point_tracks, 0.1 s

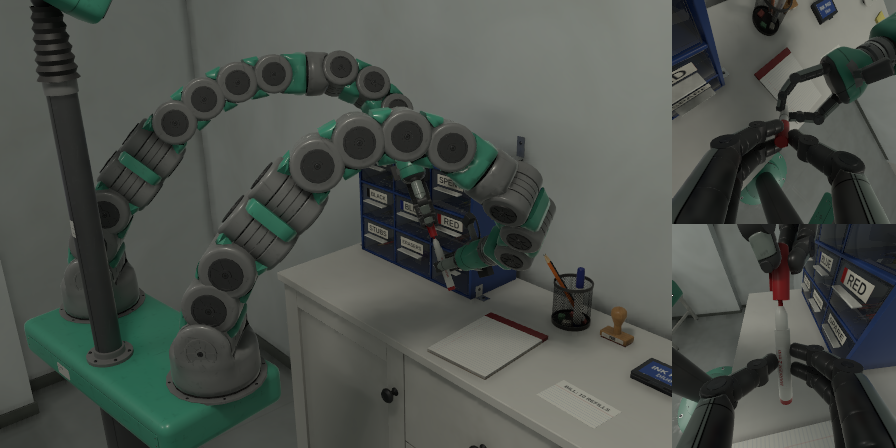R 232 84 1569, -44 22 87, 84 -24 49, 10, tips 0 -14 145, 12 13 146, -12 13 146. L 197 -9 1583, 31 95 -7, -12 -3 -99, 3, tips 0 11 145, 12 -8 146, -12 -8 146. Camera 820, -5 -93 -37
0: (479.3, 252.7, 1.465)
1: (439.2, 264.8, 1.562)
2: (449.9, 261.1, 1.576)
3: (0.000, -0.014, 0.145)
4: (0.012, 0.013, 0.146)
5: (-0.012, 0.013, 0.146)
10: (409.5, 165.7, 1.592)
11: (427.4, 218.5, 1.572)
12: (427.3, 218.9, 1.595)
13: (0.000, 0.011, 0.145)
14: (0.012, -0.008, 0.146)
15: (-0.012, -0.008, 0.146)

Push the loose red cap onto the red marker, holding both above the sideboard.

0: (479.1, 252.5, 1.465)
1: (440.8, 264.1, 1.564)
2: (448.1, 261.5, 1.574)
3: (0.000, 0.012, 0.130)
4: (0.012, -0.008, 0.137)
5: (-0.012, -0.008, 0.137)
10: (411.1, 170.8, 1.591)
11: (429.0, 223.7, 1.573)
12: (428.9, 224.0, 1.593)
13: (0.000, -0.013, 0.132)
14: (0.012, 0.013, 0.134)
15: (-0.012, 0.013, 0.134)
